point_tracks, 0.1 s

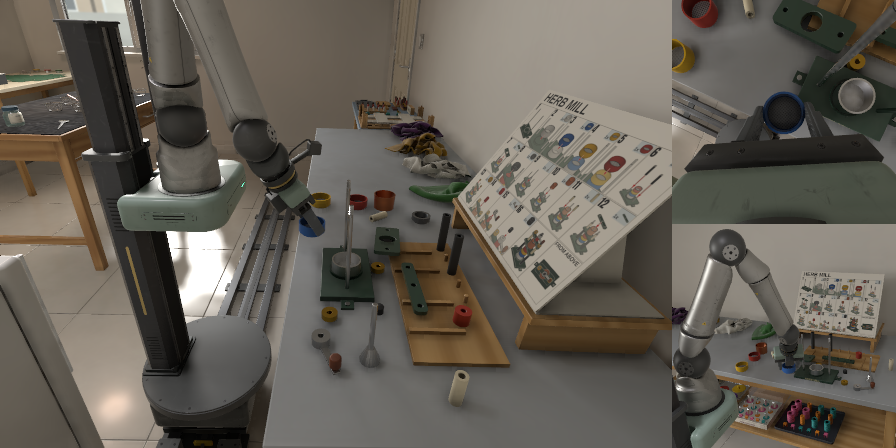R -53 -3 791, 41 66 63, 49 43 -76, 57. Base. Camera 1240, 3 -88 -47
0: (282.9, 181.0, 0.715)
1: (302.9, 214.3, 0.820)
2: (318.5, 229.3, 0.761)
base: (0.000, 0.000, 0.000)

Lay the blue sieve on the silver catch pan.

0: (278.0, 183.9, 0.680)
1: (305.8, 221.4, 0.773)
2: (313.4, 237.0, 0.717)
